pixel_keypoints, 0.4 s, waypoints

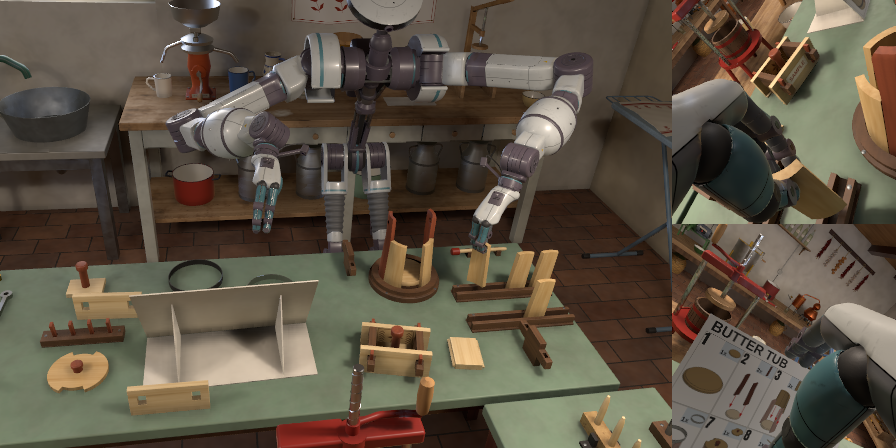R -176 -7 1503, -11 98 15, 3 15 -99, 119, tips 21 -14 152, 30 130 154, 6 130 155. L 411 54 1687, -2 83 56, 58 -44 68, 8, tips 22 -43 153, 34 -70 155, 9 -72 154. Base. Camera 1121, 5 -84 -54

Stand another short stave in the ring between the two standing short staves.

R434424500t500500500i500500500m500500500 L638472496635526492630529498t502478492i498512496m499511495 B500500500
